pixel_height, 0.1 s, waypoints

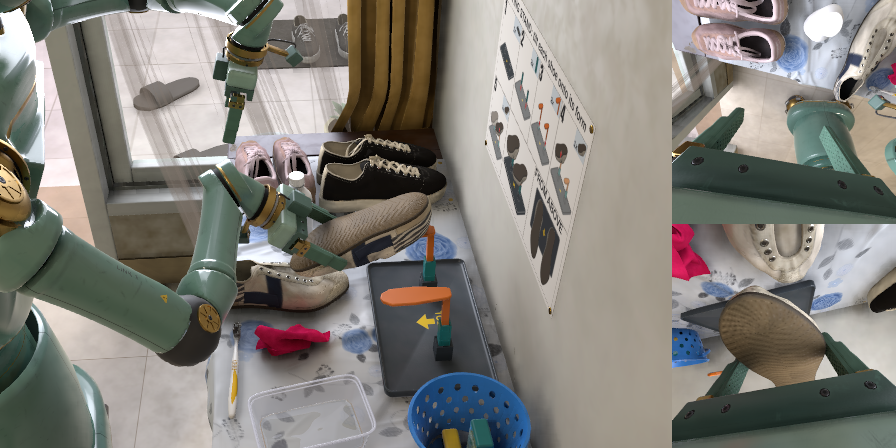R -1 893 1045, 82 58 5, -7 1 100, 93. L -185 775 1240, -26 96 -2, 7 0 -100, 104. Base. Camera 1028, 0 63 77, 100 0 0

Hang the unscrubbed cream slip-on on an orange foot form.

R351239140499500511490 L229117254499500500500 B500500500
